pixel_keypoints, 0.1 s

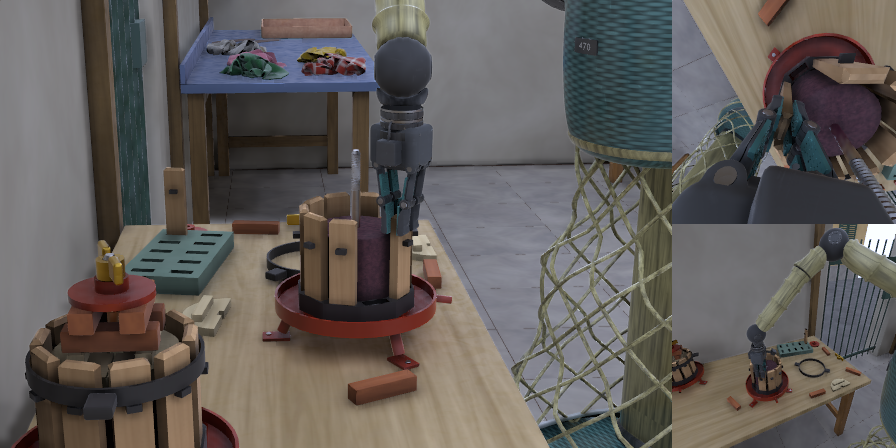R 97 -6 1511, 0 96 29, -85 -15 51, 13. Base. Camera 1363, 0 -96 -29

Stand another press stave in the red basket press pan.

R564378500576497498549490502 B500500500
